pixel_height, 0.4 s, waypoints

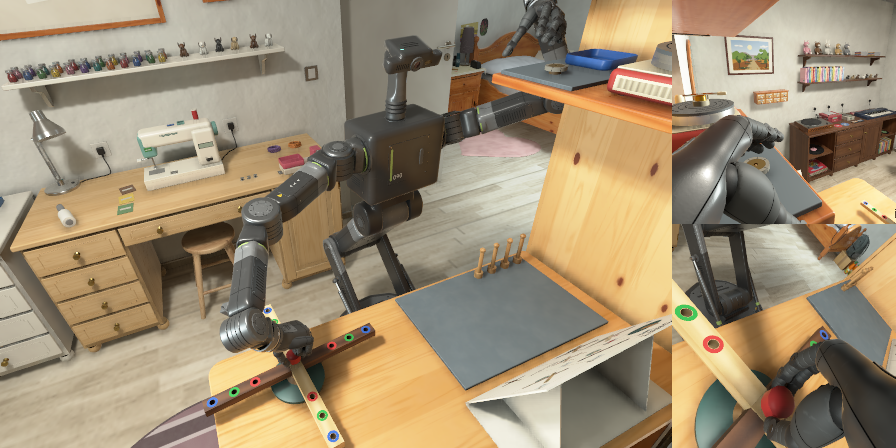R -150 756 581, 0 100 0, 70 0 71, 26, tips 15 25 124, 24 66 126, 6 65 125, -10 43 56, -22 42 51. L 417 168 952, -58 65 -48, -24 43 87, 96, tips 15 12 123, 21 -106 124, 4 -106 125, -13 -107 122, -28 -104 102. Base. Camera 848, -4 55 83, 100 7 0

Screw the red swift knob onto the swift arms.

R293356089500500500485t502518495i498490497m499493497r500500500l501499500 L523042680500500499500 B500500500
